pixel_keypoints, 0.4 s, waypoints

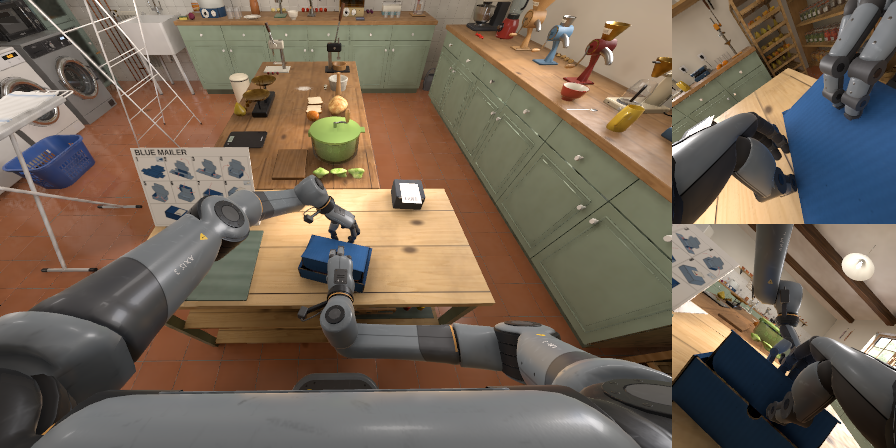R 2 126 688, 4 7 100, 5 -100 7, 43, tips 17 17 124, 26 76 125, 6 75 124, -13 40 67. L 25 53 798, 0 72 69, -100 -6 6, 32, tips 16 -23 124, 26 -71 125, 6 -71 124, -13 -40 66. Head -1 52. Camera 1502, 0 -62 -78

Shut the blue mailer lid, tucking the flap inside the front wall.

R498557522499573508501550518t500505498i500498499m500499500r500500500 L507483499501520499512521499t500500500i500501500m500500500r500500500
